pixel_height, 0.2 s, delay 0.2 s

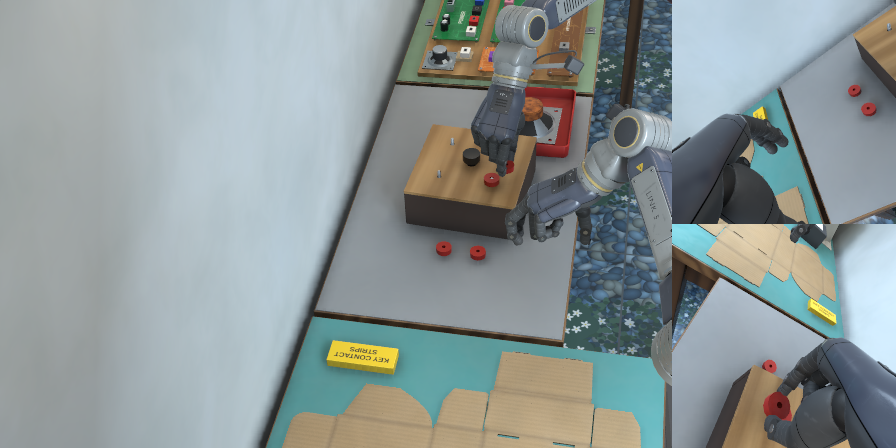R 181 1159 1390, 0 100 0, -45 0 -89, 11, tips 15 28 124, 15 64 125, 7 45 63, -10 43 56, -22 42 51. L 219 1097 1137, 0 100 0, 99 0 -17, 84, tips 15 3 125, 24 -96 125, 7 -96 125, -10 -40 66, -21 -39 59. Base. Camera 1288, -7 67 74, 100 10 0

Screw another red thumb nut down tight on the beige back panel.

R501138135500435500489t501511497i502489497m500500500r500500500l500500500 L551235191500500500501t500500500i500500500m500500500r500500500l500500500 B500500500
